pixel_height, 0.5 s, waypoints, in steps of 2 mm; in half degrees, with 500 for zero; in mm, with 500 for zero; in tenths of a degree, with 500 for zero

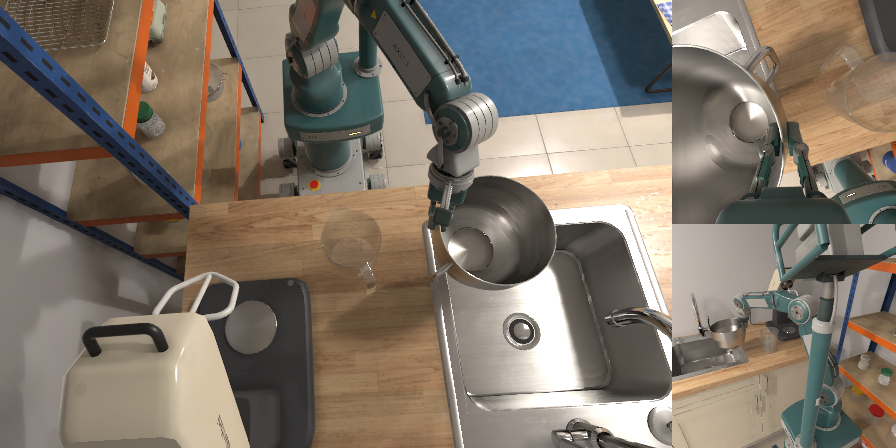R 136 656 242, -6 91 -41, -97 4 23, 7. Base. Camera 1775, -6 93 35, 100 7 0

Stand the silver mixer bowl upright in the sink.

R484284491499479498494 B500500500
